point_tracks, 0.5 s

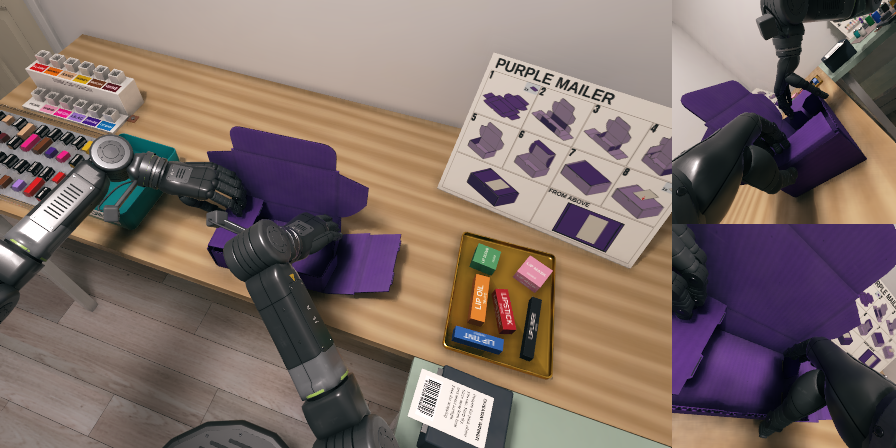R -59 53 800, 4 51 86, 53 -74 42, 96, tips 15 -13 123, 21 102 125, 4 107 126, -12 109 121, -28 103 103. L -211 -25 834, 51 46 73, -85 11 52, 29, tips 14 -25 124, 21 -69 125, 4 -68 126, -12 -69 122, -28 -71 109. Base. Camera 754, 2 -56 -83
0: (296.9, 218.1, 0.697)
1: (286.4, 275.2, 0.776)
2: (320.8, 228.4, 0.824)
3: (0.015, -0.013, 0.123)
4: (0.021, 0.102, 0.125)
5: (0.004, 0.107, 0.126)
6: (-0.012, 0.109, 0.121)
7: (-0.028, 0.103, 0.103)
10: (181.4, 177.7, 0.746)
11: (219.5, 211.7, 0.847)
12: (237.3, 208.6, 0.821)
13: (0.014, -0.025, 0.124)
14: (0.021, -0.069, 0.125)
15: (0.004, -0.068, 0.126)
16: (-0.012, -0.069, 0.122)
17: (-0.028, -0.071, 0.109)
base: (0.000, 0.000, 0.000)

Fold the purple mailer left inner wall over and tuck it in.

0: (299.0, 219.7, 0.703)
1: (287.5, 275.3, 0.781)
2: (319.5, 233.4, 0.829)
3: (0.018, -0.008, 0.125)
4: (0.021, 0.106, 0.124)
5: (0.004, 0.107, 0.125)
6: (-0.012, 0.094, 0.125)
7: (-0.028, 0.104, 0.102)
10: (199.6, 187.8, 0.735)
11: (222.1, 212.3, 0.850)
12: (242.3, 214.2, 0.837)
13: (0.016, -0.027, 0.124)
14: (0.022, -0.068, 0.125)
15: (0.004, -0.068, 0.125)
